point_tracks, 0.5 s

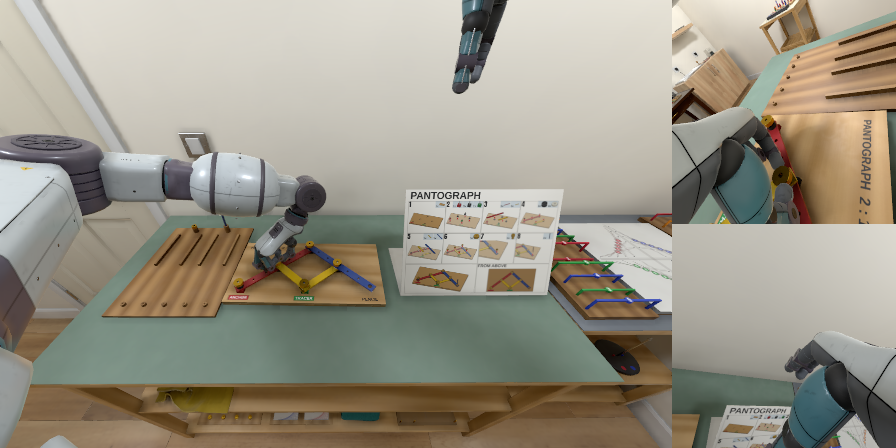R 209 -242 362, 0 78 63, 45 -56 69, 119, tips 21 -14 152, 30 130 154, 6 130 155. L -176 126 686, 0 76 65, 77 -42 49, 10, tips 25 -36 133, 26 -78 135, 9 -55 79. Base. Camera 571, 0 -77 -63
0: (497.7, -38.7, 0.287)
1: (461.2, 78.7, 0.314)
2: (465.9, 69.6, 0.410)
3: (0.021, -0.014, 0.152)
4: (0.030, 0.130, 0.154)
5: (0.006, 0.130, 0.155)
10: (270.1, 235.7, 0.608)
11: (281.9, 261.5, 0.694)
12: (273.0, 266.6, 0.679)
13: (0.025, -0.036, 0.133)
14: (0.026, -0.078, 0.135)
15: (0.009, -0.055, 0.079)
base: (0.000, 0.000, 0.000)

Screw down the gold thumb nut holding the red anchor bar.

0: (497.7, -38.2, 0.287)
1: (461.3, 79.0, 0.315)
2: (465.8, 69.8, 0.411)
10: (271.3, 233.5, 0.609)
11: (281.1, 258.3, 0.698)
12: (274.9, 266.6, 0.673)
13: (0.025, -0.033, 0.133)
14: (0.026, -0.082, 0.135)
15: (0.009, -0.055, 0.080)
